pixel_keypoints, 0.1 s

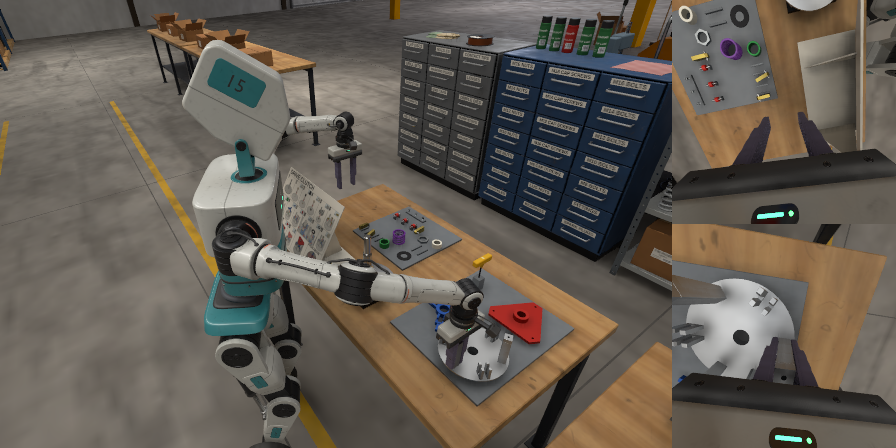R 334 386 1118, 5 83 56, -84 34 -43, 22. L 42 -165 1608, 5 83 56, -87 31 -39, 52. Base. Camera 1789, -5 -83 -56

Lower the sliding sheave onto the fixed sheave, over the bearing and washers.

R622657498619696496612704501 L508398500 B500500500
